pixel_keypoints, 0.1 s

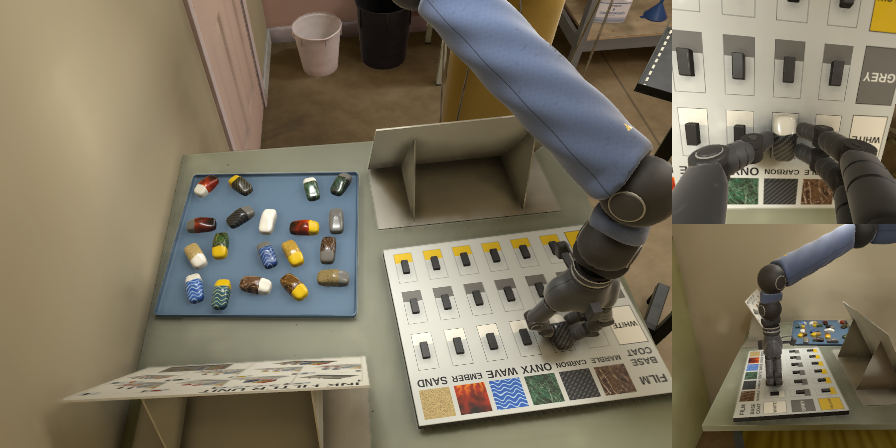R 403 184 894, 11 60 79, 99 -16 -2, 25, tips 0 -23 176, 15 24 178, -15 24 178. Base. Camera 886, -6 -61 -79

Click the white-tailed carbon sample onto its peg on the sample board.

R740603501709654501737649501t500498500i500503500m500503500 B500500500
